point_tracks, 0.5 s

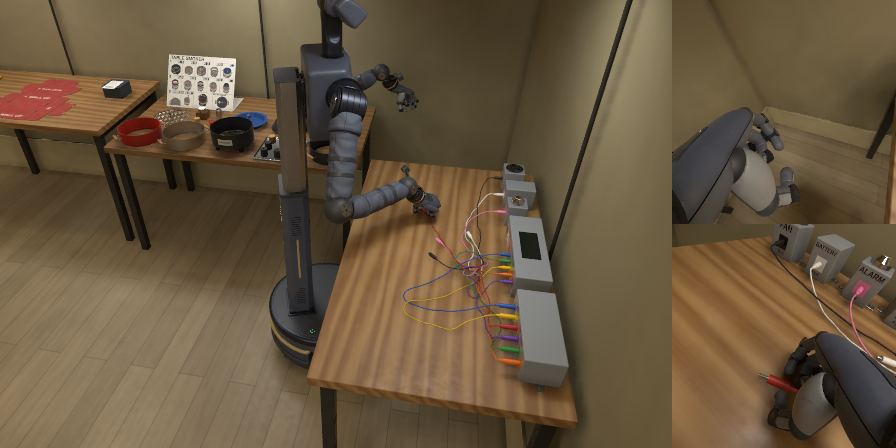R 343 -46 2017, -5 55 83, 99 -10 12, 12, tips 17 28 106, 18 66 108, 6 44 74, -10 40 66, -22 39 60. L 328 -505 2342, 19 92 33, -84 33 -44, 12, tips 17 -27 107, 17 -66 108, 6 -44 74, -10 -40 66, -21 -39 60. Base. Camera 2032, -1 -80 -60
0: (429.8, 192.6, 1.917)
1: (419.7, 211.5, 2.015)
2: (427.7, 210.8, 2.019)
3: (0.017, 0.028, 0.106)
4: (0.018, 0.066, 0.108)
5: (0.006, 0.044, 0.074)
6: (-0.010, 0.040, 0.066)
7: (-0.022, 0.039, 0.060)
10: (404.0, 83.7, 2.302)
11: (405.1, 111.6, 2.335)
12: (410.7, 109.9, 2.349)
13: (0.017, -0.027, 0.107)
14: (0.017, -0.066, 0.108)
15: (0.006, -0.044, 0.074)
16: (-0.010, -0.040, 0.066)
17: (-0.021, -0.039, 0.060)
base: (0.000, 0.000, 0.000)

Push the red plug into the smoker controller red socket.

0: (429.4, 194.3, 1.922)
1: (420.0, 213.1, 2.020)
2: (426.8, 212.4, 2.023)
3: (0.018, 0.032, 0.106)
4: (0.018, 0.062, 0.108)
5: (0.006, 0.044, 0.075)
10: (404.0, 83.7, 2.301)
11: (405.1, 111.6, 2.334)
12: (410.7, 109.8, 2.348)
15: (0.007, -0.044, 0.074)
